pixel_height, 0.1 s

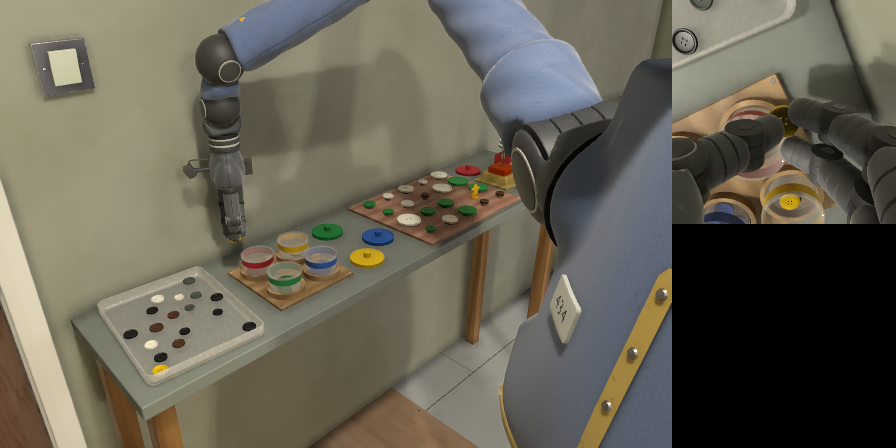R -231 509 1030, -1 100 0, -22 0 98, 0, tips 0 -11 177, 15 12 178, -15 9 178. Base. Camera 612, -1 44 90, 100 3 0

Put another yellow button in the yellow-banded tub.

R255222102501502499500t500506498i500496499m500495498
